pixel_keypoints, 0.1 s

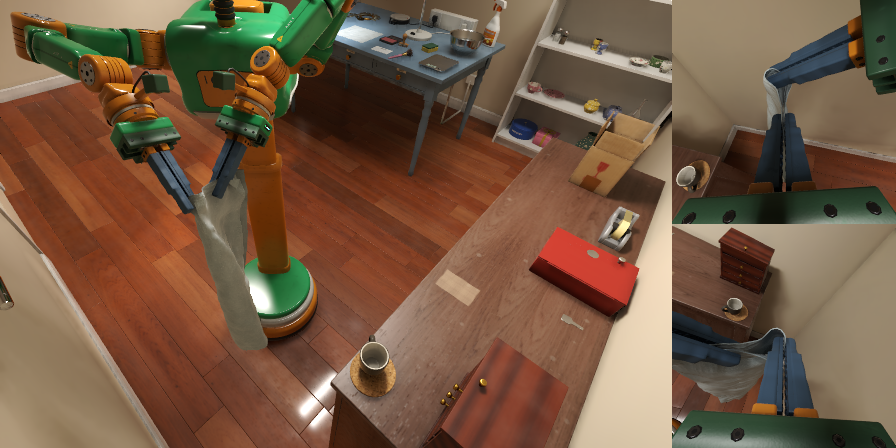R -224 -31 514, 53 85 3, -53 36 -77, 2. L -201 -58 565, -38 92 -8, -90 -35 27, 3. Camera 1554, 5 -69 -72

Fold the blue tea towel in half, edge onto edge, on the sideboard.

R310368500357466496348472502 L409351501376445500384449503
